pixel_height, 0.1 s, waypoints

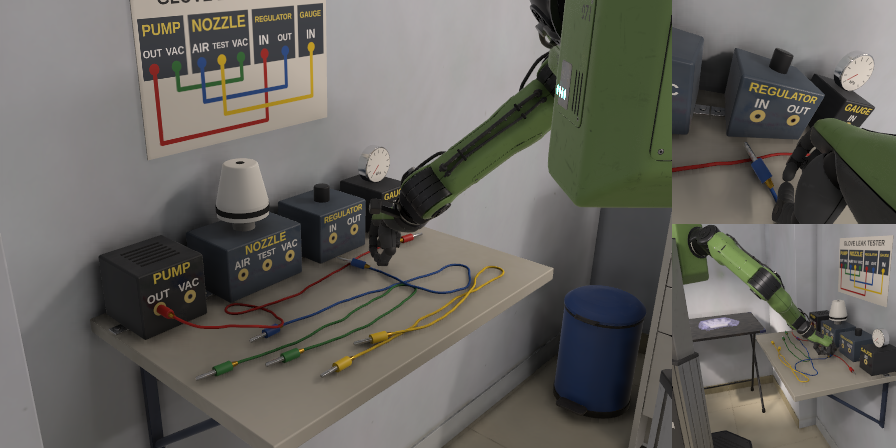R 71 553 1187, -21 98 6, -19 -10 98, 0, tips 17 40 104, 19 59 106, 6 45 63, -10 43 56. Base. Camera 570, 0 37 93, 100 1 0

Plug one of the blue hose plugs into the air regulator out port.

R369268007497486500500t500501499i500499499m500500500r500500500
